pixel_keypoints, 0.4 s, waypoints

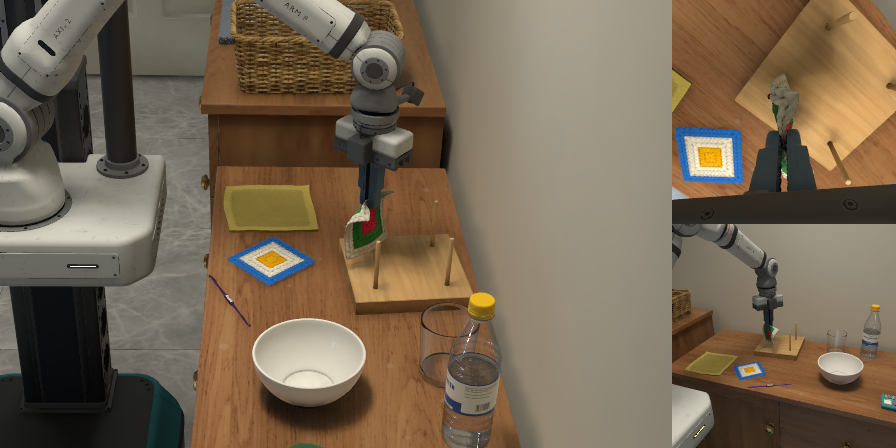R 52 -40 1700, -4 86 52, 79 34 -51, 5. Camera 1773, 4 -86 -52

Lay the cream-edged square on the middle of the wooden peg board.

R548351504539454503550460505
